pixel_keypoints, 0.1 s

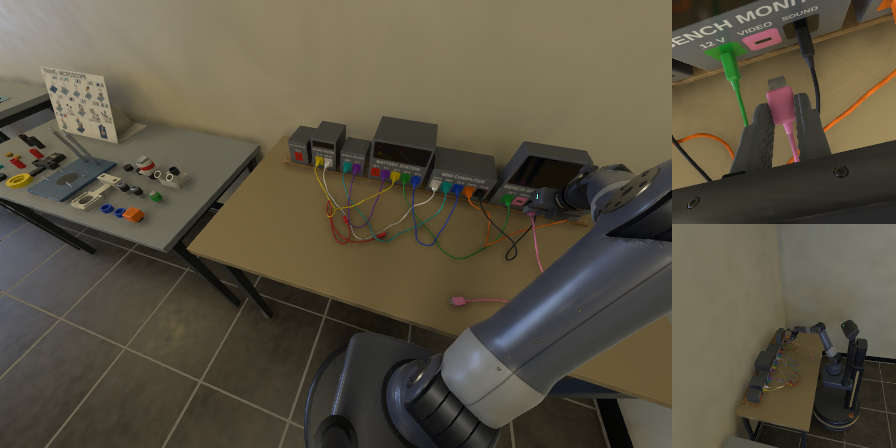R 591 -40 672, 15 17 97, 95 25 -19, 20. Base. Camera 593, 0 -61 -79

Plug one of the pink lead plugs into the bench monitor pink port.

R719462552684476540692478547
